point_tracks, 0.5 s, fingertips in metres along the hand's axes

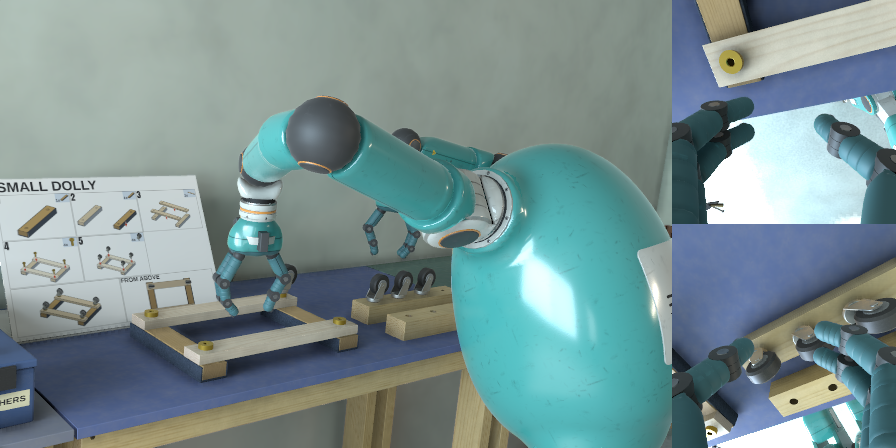R 117 56 1813, -13 97 18, 96 9 25, 47, tips 0 -33 145, 12 32 147, -12 31 146. L -142 132 1350, -10 97 23, 90 0 43, 47, tips 0 33 145, 12 -31 146, -12 -31 146. Base. Camera 535, 9 -98 -19
0: (395.8, 195.3, 1.792)
1: (373.5, 247.2, 1.805)
2: (402.1, 249.5, 1.822)
3 thumb: (0.000, -0.033, 0.145)
4 index: (0.012, 0.032, 0.147)
5 middle: (-0.012, 0.031, 0.146)
10: (255.1, 232.8, 1.323)
11: (268.1, 301.9, 1.365)
12: (229.8, 303.8, 1.336)
13 thumb: (0.000, 0.033, 0.145)
14 index: (0.012, -0.031, 0.146)
15 middle: (-0.012, -0.031, 0.146)
base: (0.000, 0.000, 0.000)

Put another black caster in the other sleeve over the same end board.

0: (407.7, 197.5, 1.798)
1: (385.4, 248.0, 1.825)
2: (415.5, 252.5, 1.817)
3 thumb: (0.000, -0.032, 0.145)
5 middle: (-0.012, 0.032, 0.147)
10: (255.1, 232.8, 1.323)
11: (268.3, 302.0, 1.365)
12: (229.7, 303.9, 1.336)
